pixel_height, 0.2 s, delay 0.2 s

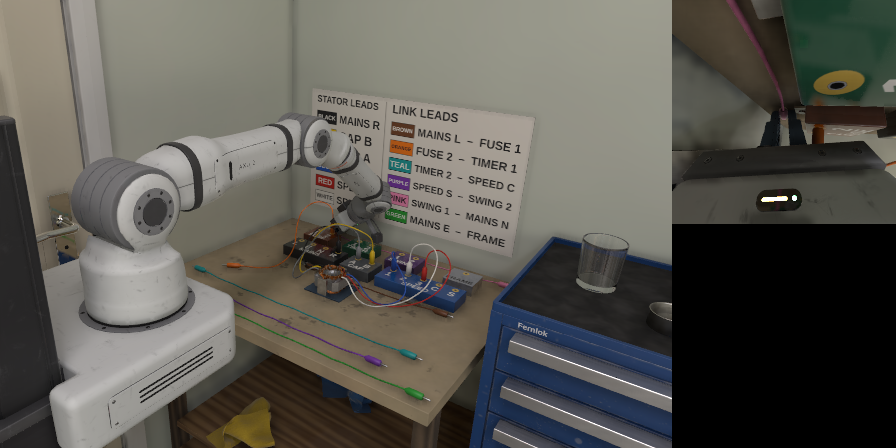R 20 585 1444, -45 67 59, -69 16 -70, 11. Base. Camera 602, 1 36 93, 100 -3 0

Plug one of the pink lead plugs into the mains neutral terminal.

R336221046496499494489 B500500500
